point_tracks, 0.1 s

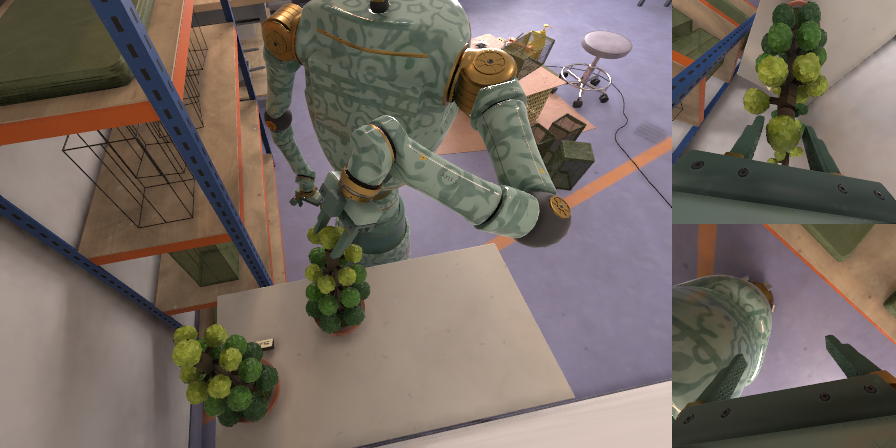R -108 -68 1515, 6 56 83, -87 -38 32, 110. L -14 30 638, -38 71 59, 52 70 -50, 54. Base. Camera 1715, -5 -55 -83
0: (307.5, 190.8, 1.415)
1: (323.3, 213.3, 1.494)
2: (298.9, 202.5, 1.535)
10: (354.3, 190.1, 0.567)
11: (337.9, 253.2, 0.620)
12: (318.2, 224.9, 0.656)
base: (0.000, 0.000, 0.000)

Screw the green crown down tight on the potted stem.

0: (307.4, 190.8, 1.415)
1: (323.2, 213.2, 1.494)
2: (298.8, 202.5, 1.536)
10: (352.7, 190.4, 0.564)
11: (338.0, 253.1, 0.620)
12: (318.3, 224.8, 0.657)
